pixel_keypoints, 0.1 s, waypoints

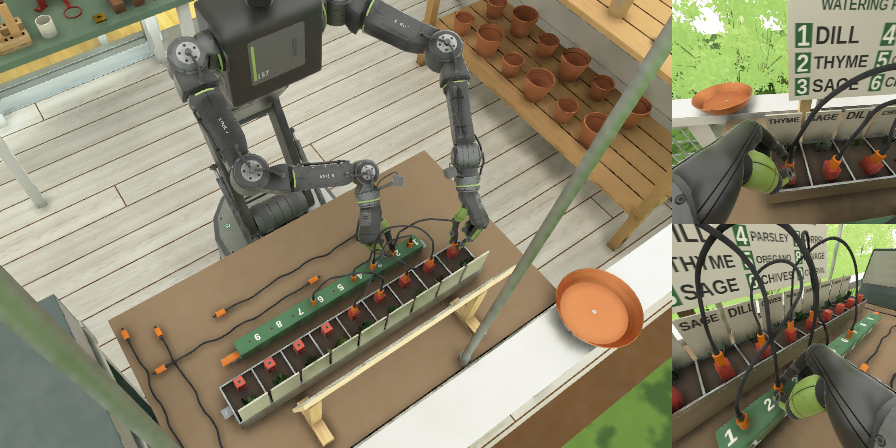R 144 73 1540, 52 66 55, -39 75 -53, 0, tips 16 36 124, 16 57 125, 6 45 62, -10 43 56, -22 42 51. L 314 47 1508, -42 79 45, -71 -59 39, 0, tips 15 -36 124, 16 -57 126, 7 -45 63, -10 -43 56, -22 -42 51. Base. Camera 2206, 3 -53 -85

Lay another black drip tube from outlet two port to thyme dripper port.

R531496502553538501551543504t503527488i506473487m500500501r500500500l500500500 L643472503617525502620529504t504470486i505531484m500500500r500500500l500500500 B500500500
